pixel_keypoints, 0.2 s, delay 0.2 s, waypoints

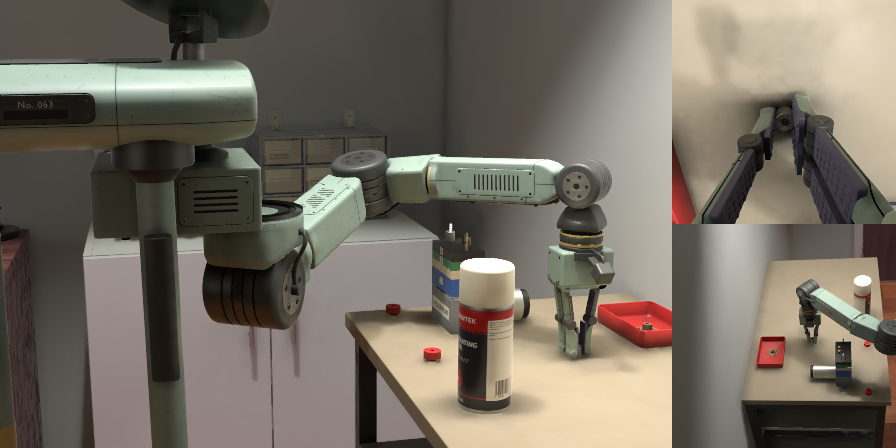R 369 180 1428, 1 98 20, -98 5 -20, 14. Base. Camera 486, -1 -98 -20

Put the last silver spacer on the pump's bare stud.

R742524495745638494733639496 B500500500
